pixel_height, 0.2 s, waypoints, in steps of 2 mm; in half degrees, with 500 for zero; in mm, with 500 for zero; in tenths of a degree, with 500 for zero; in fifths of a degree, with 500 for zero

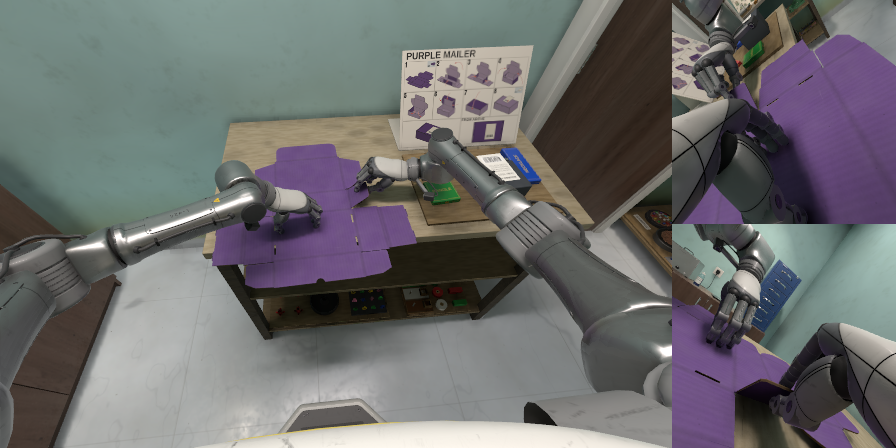R 67 619 602, -62 78 6, -78 -62 8, 0, tips 17 41 133, 18 54 134, 7 49 68, -11 47 60. L -102 639 480, -1 100 8, -94 2 -34, 76, tips 11 -5 133, 25 -97 135, 6 -97 135, -11 -97 131. Base. Head -5 52. Camera 1477, 0 79 61, 100 0 0

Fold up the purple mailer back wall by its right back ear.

R358187430500500498500t501530486i506473485m500500500r500501500 L297229412500500499499t500499500i500500500m500500500r500499500 B500500500
